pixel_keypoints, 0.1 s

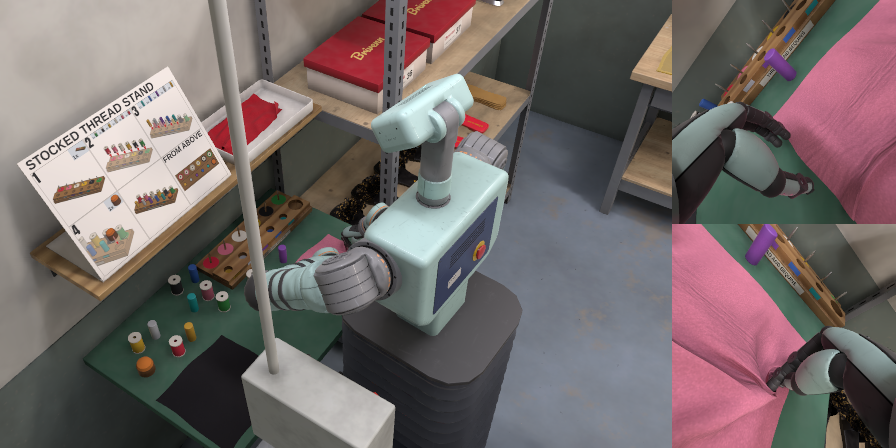R 48 79 2078, 3 71 70, -81 -40 44, 0, tips 7 46 101, 16 31 101, 3 54 106. L -82 186 1956, 5 72 70, 79 40 -46, 49, tips 12 -10 105, 18 -71 106, 3 -71 106. Base. Camera 1544, -2 -71 -71

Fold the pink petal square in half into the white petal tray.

R514496500t510522488i498490494m501488495 L468550499483603498461585500t500503499i499498500m500499500 B500500500
